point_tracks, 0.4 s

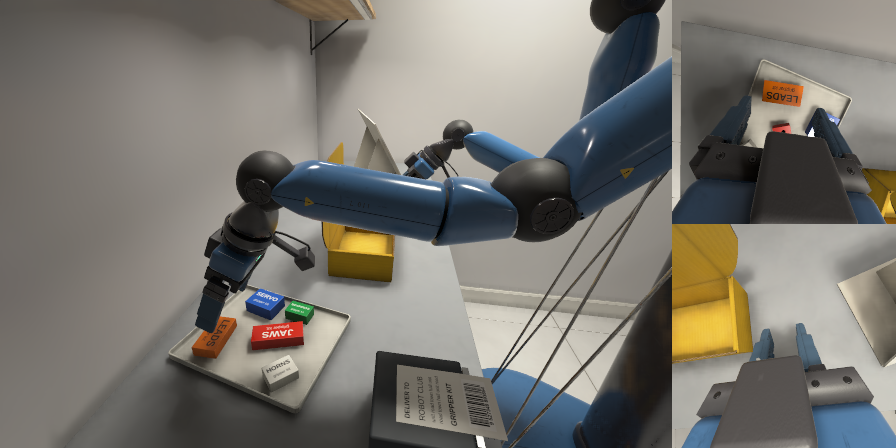R 170 -94 939, -66 62 43, 18 -43 88, 34. L -177 121 512, -41 78 47, 20 -43 88, 89. Base. Camera 423, 0 -90 -44
0: (426.0, 161.5, 0.887)
1: (393.7, 193.8, 0.915)
2: (394.0, 187.4, 0.963)
10: (243.8, 242.2, 0.455)
11: (238.9, 279.6, 0.560)
12: (203.8, 323.7, 0.464)
base: (0.000, 0.000, 0.000)

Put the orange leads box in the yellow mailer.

0: (426.1, 161.6, 0.887)
1: (393.7, 193.9, 0.915)
2: (394.0, 187.5, 0.963)
10: (233.3, 244.6, 0.464)
11: (230.2, 280.5, 0.569)
12: (193.7, 324.0, 0.473)
